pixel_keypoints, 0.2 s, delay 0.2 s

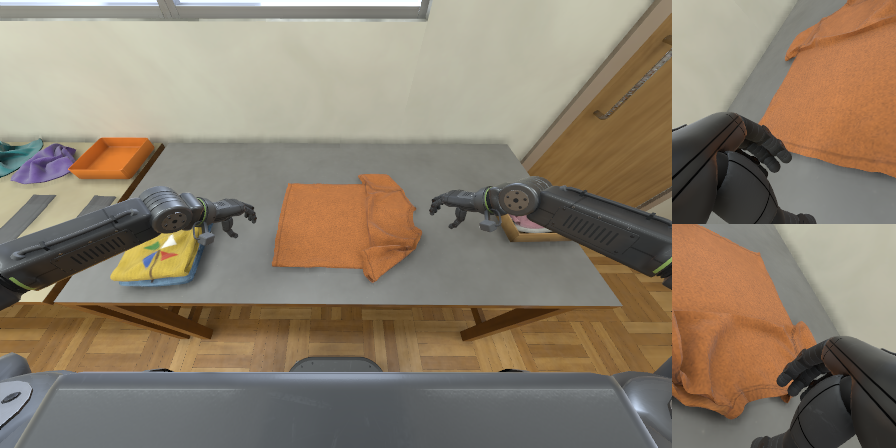R 298 -16 625, -3 55 84, -64 -65 41, 47, tips 13 10 105, 18 69 105, 3 69 105, -11 70 102, -23 72 92. L -250 8 608, 3 54 84, -58 69 -43, 47, tips 12 -9 104, 18 -69 105, 3 -69 105, -11 -69 102, -23 -71 92. Base. Head 0 54. Camera 1402, 0 -58 -82

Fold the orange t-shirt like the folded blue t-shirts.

R617450492607507489586480497t500500500i500499500m500499500r500500500l500500500 L395465496403522493423492501t500500500i500501500m500501500r500501500l500500500 B500500500
